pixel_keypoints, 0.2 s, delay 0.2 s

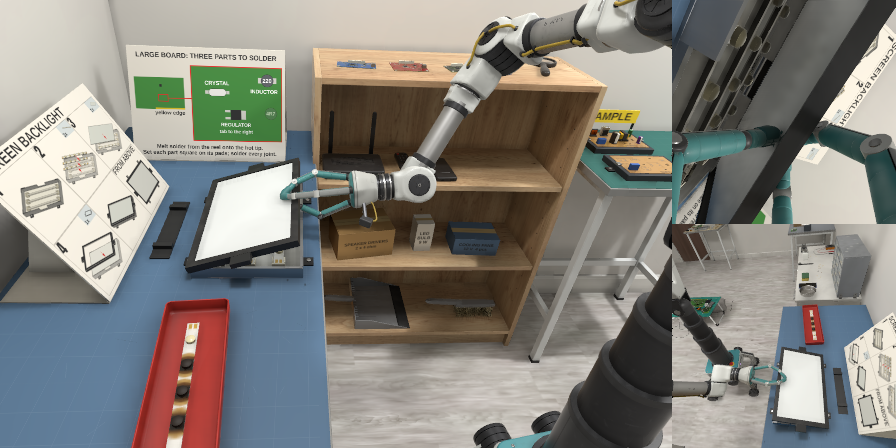R -112 -61 1016, -100 9 -2, -6 -82 -57, 0, tips 0 -10 197, 4 0 198, -4 0 198. Base. Camera 618, 5 -82 -56

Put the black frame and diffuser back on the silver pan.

R502444494455480517449459508t500513495i478489489m522489489 B500500500
